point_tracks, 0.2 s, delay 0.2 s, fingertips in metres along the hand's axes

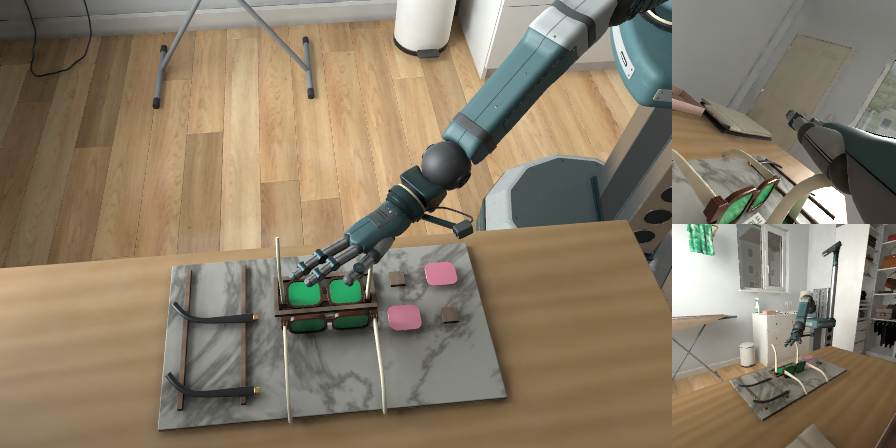R 20 94 858, -35 85 39, -74 0 -67, 30, tips 56 104 74, 26 143 97, 5 153 102. Base. Camera 846, 0 -58 -81
0: (378.5, 217.5, 0.811)
1: (359.9, 283.3, 0.874)
2: (336.3, 285.6, 0.841)
3 thumb: (0.056, 0.104, 0.074)
4 index: (0.026, 0.143, 0.097)
5 middle: (0.005, 0.153, 0.102)
base: (0.000, 0.000, 0.000)

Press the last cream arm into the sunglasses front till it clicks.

0: (382.9, 194.2, 0.792)
1: (362.7, 263.3, 0.855)
2: (338.7, 264.3, 0.821)
4 index: (0.027, 0.143, 0.097)
5 middle: (0.005, 0.154, 0.101)
